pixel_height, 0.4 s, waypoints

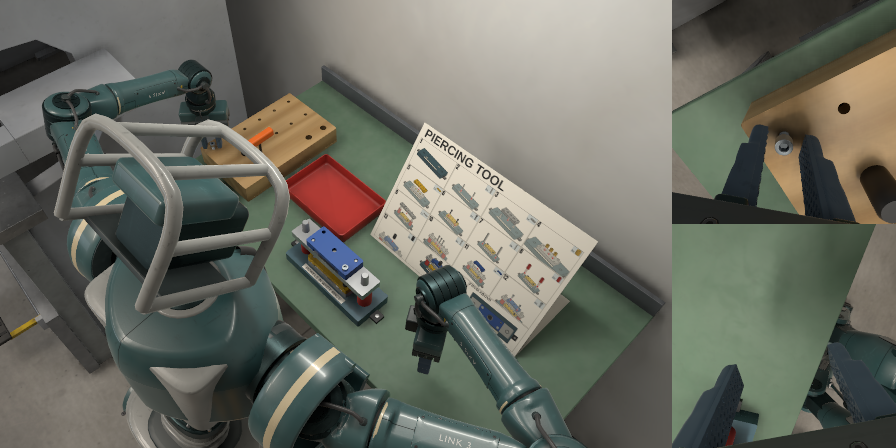R 143 1008 473, 1 100 0, -31 0 -95, 66. L -338 1090 1080, 0 100 0, 100 0 4, 26. Base. Camera 1160, -2 80 60, 100 2 0

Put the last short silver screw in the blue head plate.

R428348152 L211142070500500500474 B500500500
